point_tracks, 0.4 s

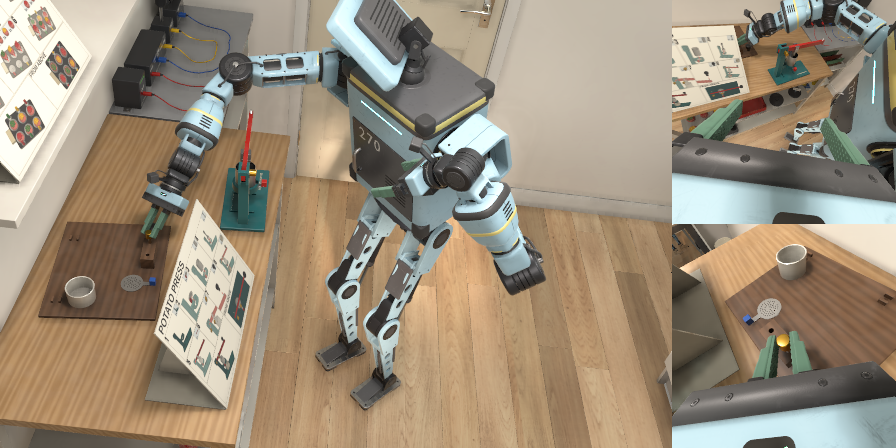R -503 21 1989, -43 90 -10, -88 -39 27, 18. L 129 -103 1689, -65 5 76, 62 -54 57, 110. Base. Camera 1533, 10 -71 -70
0: (168.7, 191.0, 2.001)
1: (154.5, 233.5, 1.984)
2: (143.1, 228.1, 1.994)
10: (430.7, 172.8, 1.598)
11: (407.4, 163.9, 1.726)
12: (374.7, 192.7, 1.652)
base: (0.000, 0.000, 0.000)

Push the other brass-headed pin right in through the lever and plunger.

0: (172.0, 174.0, 1.968)
1: (153.5, 215.4, 1.956)
2: (147.4, 212.2, 1.960)
10: (430.7, 172.9, 1.598)
11: (407.3, 164.0, 1.726)
12: (374.6, 192.8, 1.652)
